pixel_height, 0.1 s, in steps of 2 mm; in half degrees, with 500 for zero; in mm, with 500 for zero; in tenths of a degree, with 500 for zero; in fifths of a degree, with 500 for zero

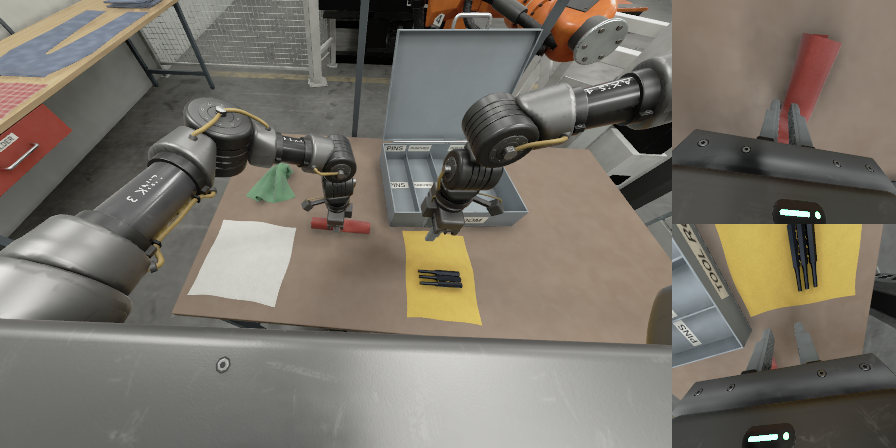R 236 500 293, 0 100 -1, -8 -1 -100, 30. L 2 642 391, 0 100 0, 8 0 100, 14. Base. Head 2 58. Camera 1493, 0 85 53, 100 0 0

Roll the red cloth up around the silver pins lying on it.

R428229496 L336225428500500500500 B500500500 E501500
